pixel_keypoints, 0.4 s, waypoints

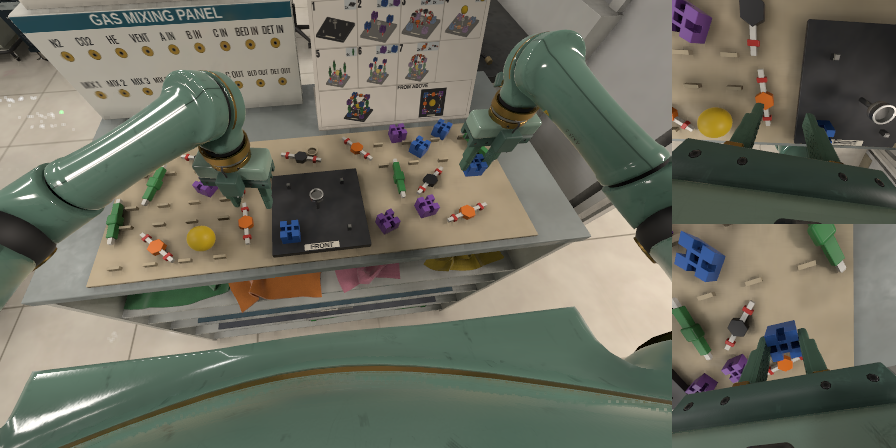R 297 -130 561, 1 47 88, 100 -8 3, 36. L -161 -45 507, 0 48 88, 100 5 -2, 52. Base. Camera 1389, 0 -48 -88

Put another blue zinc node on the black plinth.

R580337488556409490576406491 L338363619383436586355422604 B500500500
